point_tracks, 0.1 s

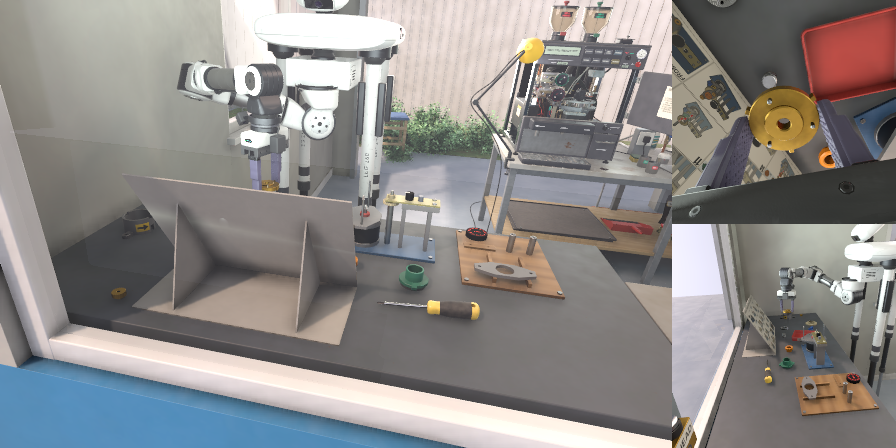R -161 -97 956, -5 91 42, 50 -34 79, 57. Base. Camera 517, 4 -90 -43
0: (264.3, 129.0, 0.905)
1: (254.6, 185.4, 0.925)
2: (275.9, 176.7, 0.986)
base: (0.000, 0.000, 0.000)

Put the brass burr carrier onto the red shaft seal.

0: (296.6, 129.7, 0.927)
1: (290.1, 184.1, 0.953)
2: (302.6, 176.9, 1.002)
